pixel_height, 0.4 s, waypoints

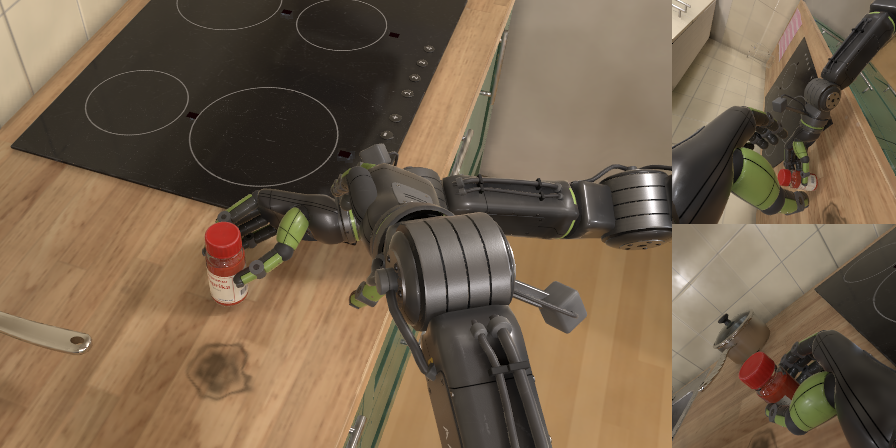R -116 671 545, -70 25 -67, -69 1 72, 35, tips 14 19 124, 21 69 125, 4 70 125, -12 69 122, -28 88 110. L 32 529 440, -37 90 25, -17 19 -97, 70, tips 16 -4 125, 21 -89 126, 4 -89 125, -12 -90 122, -28 -92 108. Camera 737, 1 74 67, 100 -1 0

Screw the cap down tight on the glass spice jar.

R193245053501500500486t501535488i500482495m500489496r500495498l500501499 L374253211502500503500t500500500m500501500r500500500l500500500
